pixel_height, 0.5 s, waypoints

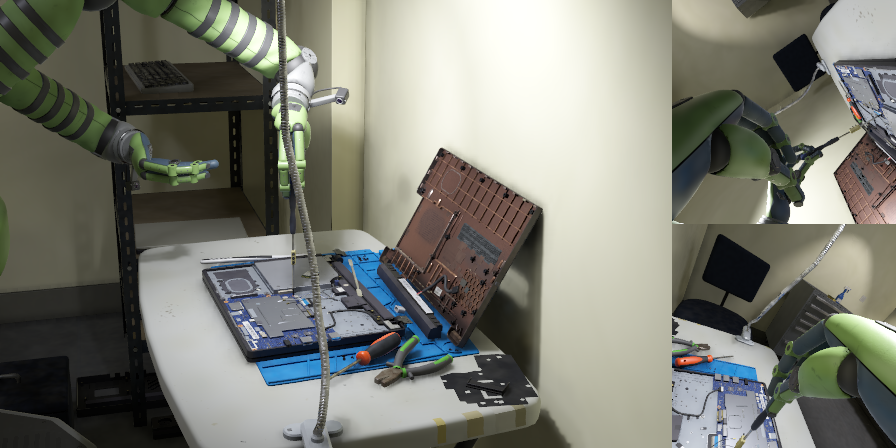R -66 403 1382, -2 93 -38, -9 -38 -92, 2, tips 17 33 146, 24 49 142, 6 50 141. L -223 397 1513, 98 0 -18, 18 -1 98, 26, tips 15 -20 147, 23 -62 144, 7 -62 144. Camera 597, 0 31 95, 100 0 0

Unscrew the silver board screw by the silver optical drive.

R292186202501500500498t501514499i497489495m500493497 L204166201500500500501t500501500i500500500m500500500
